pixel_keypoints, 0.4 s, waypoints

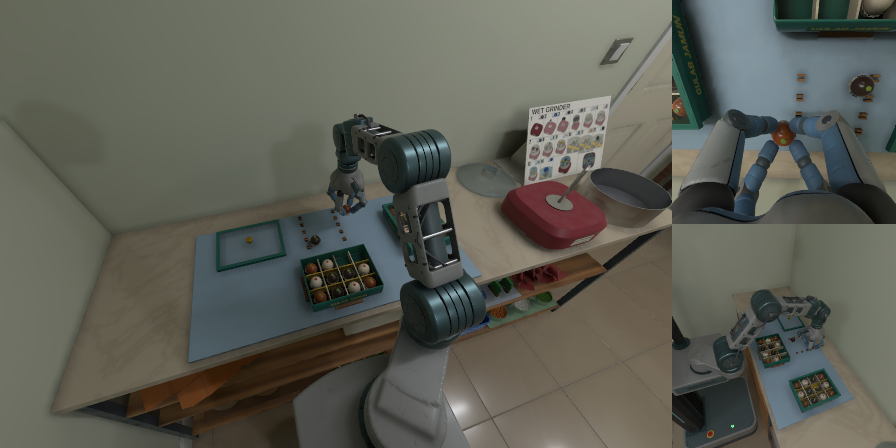R 35 -58 895, 0 66 75, -89 -34 31, 28, tips 0 -24 157, 23 0 157, 0 23 157, -24 0 157. Base. Camera 705, 0 -69 -73

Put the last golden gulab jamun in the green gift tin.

R519474377524517397514511393t500501500i496500498m500496498r504500499 B500500500
